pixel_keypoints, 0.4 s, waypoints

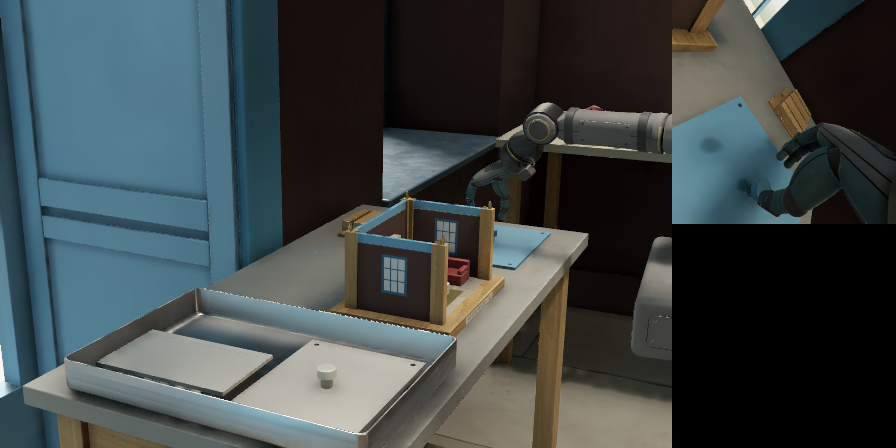R 295 -22 1726, 10 89 45, -88 -13 45, 39, tips 13 14 104, 18 65 105, 4 65 105. Base. Camera 538, 0 -96 -28

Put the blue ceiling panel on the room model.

R651427517668514515637507517t500500500i500500500m500500500 B500500500
